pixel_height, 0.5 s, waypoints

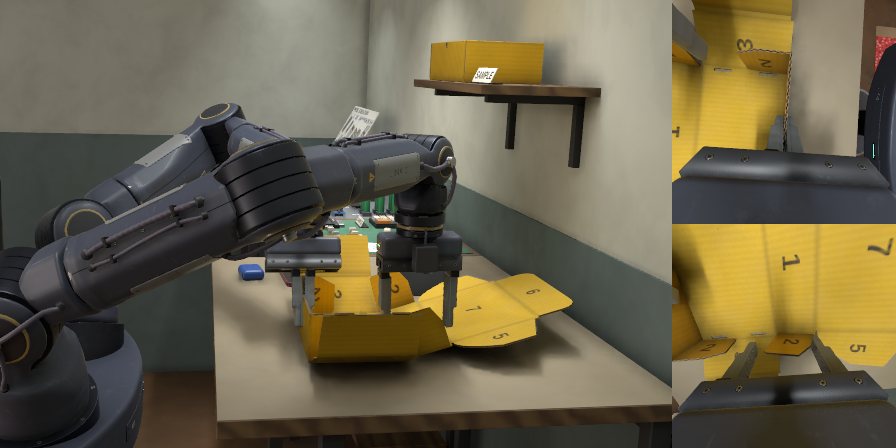R 124 342 1090, 2 100 0, 99 -2 15, 78. L -36 368 1151, 5 91 -41, -99 -1 -14, 3. Base. Camera 404, 1 19 98, 100 -3 0

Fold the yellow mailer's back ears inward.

R383306079499500502498 L304323028500499500497 B500500500
